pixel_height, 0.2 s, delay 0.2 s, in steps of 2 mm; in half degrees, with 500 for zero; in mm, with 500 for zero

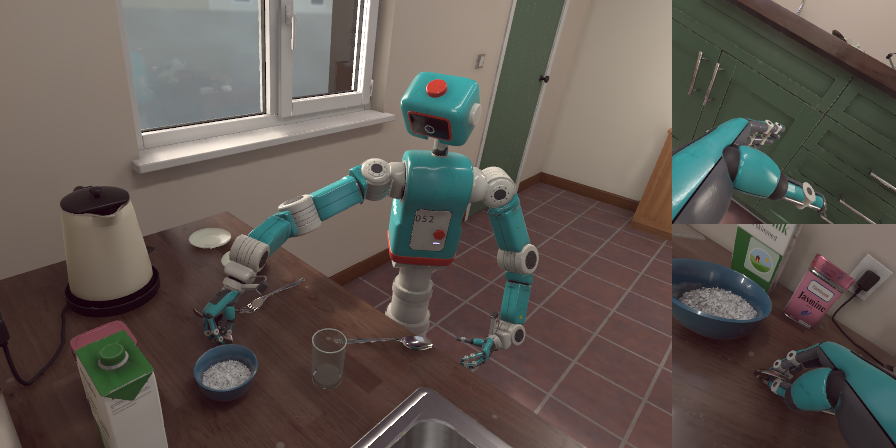R -172 568 607, 19 92 -35, -83 -4 -55, 0, tips 10 28 81, 17 35 83, 3 36 82, -6 26 40, -14 26 37. L 369 783 837, -99 10 9, 9 -2 100, 63, tips 10 8 81, 14 -69 82, 3 -70 83, -8 -70 80, -19 -69 68. Camera 1497, 3 46 89, 100 -6 0

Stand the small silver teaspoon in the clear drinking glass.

R240309500479498491501t502511496i497492497m500493496r500500497l500500498 L460348357500500500500
